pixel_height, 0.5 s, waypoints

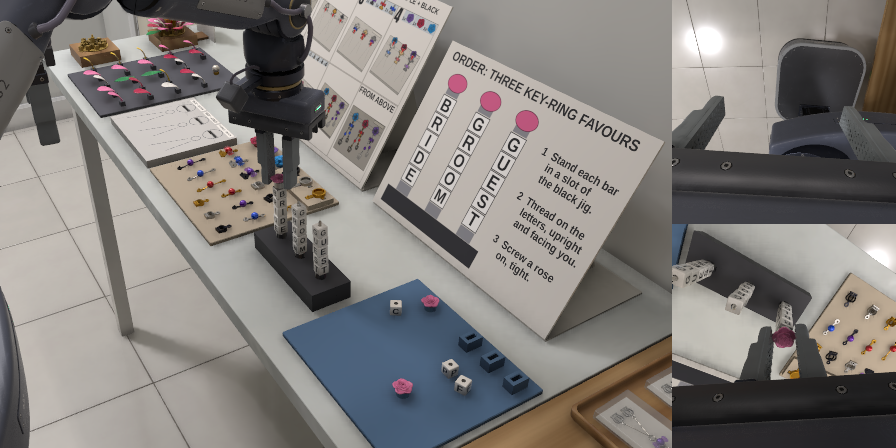R -71 494 844, 0 100 0, -91 0 42, 21. L -341 385 803, 0 100 0, 42 0 -91, 110. Base. Camera 615, 0 56 83, 100 0 0

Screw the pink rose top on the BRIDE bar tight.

R278175120500500500515 L040111230500500500500
